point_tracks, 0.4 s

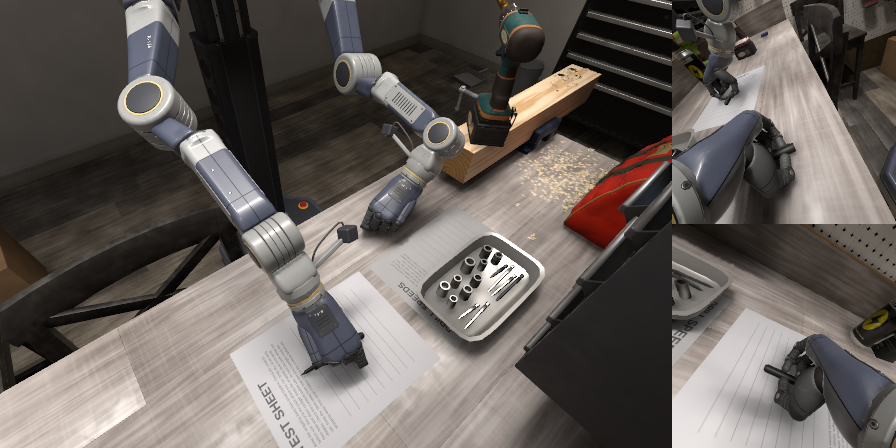R 20 209 582, 17 57 80, 52 64 -57, 2, tips 17 35 106, 19 58 108, 6 45 62, -10 43 56, -22 42 51. L 80 2 769, -25 56 79, 61 -54 58, 3, tips 18 -33 106, 18 -57 109, 6 -45 62, -10 -43 56, -22 -42 51. Camera 573, 0 -67 -75
0: (334.4, 321.8, 0.486)
1: (343.1, 340.5, 0.588)
2: (349.9, 351.2, 0.576)
3: (0.017, 0.035, 0.106)
4: (0.019, 0.058, 0.108)
5: (0.006, 0.045, 0.062)
6: (-0.010, 0.043, 0.056)
7: (-0.022, 0.042, 0.051)
10: (390.6, 190.0, 0.674)
11: (373.0, 221.2, 0.776)
12: (367.5, 226.7, 0.762)
13: (0.018, -0.033, 0.106)
14: (0.018, -0.057, 0.109)
15: (0.006, -0.045, 0.062)
16: (-0.010, -0.043, 0.056)
17: (-0.022, -0.042, 0.051)

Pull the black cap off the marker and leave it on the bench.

0: (333.7, 318.6, 0.480)
1: (341.0, 335.6, 0.585)
2: (351.2, 351.5, 0.567)
3: (0.017, 0.028, 0.106)
4: (0.018, 0.066, 0.108)
5: (0.006, 0.044, 0.067)
6: (-0.010, 0.041, 0.059)
7: (-0.022, 0.041, 0.054)
10: (390.8, 186.8, 0.668)
11: (374.6, 217.2, 0.773)
12: (365.9, 225.7, 0.753)
13: (0.018, -0.025, 0.106)
14: (0.017, -0.067, 0.107)
15: (0.006, -0.044, 0.066)
16: (-0.010, -0.041, 0.059)
17: (-0.022, -0.041, 0.054)
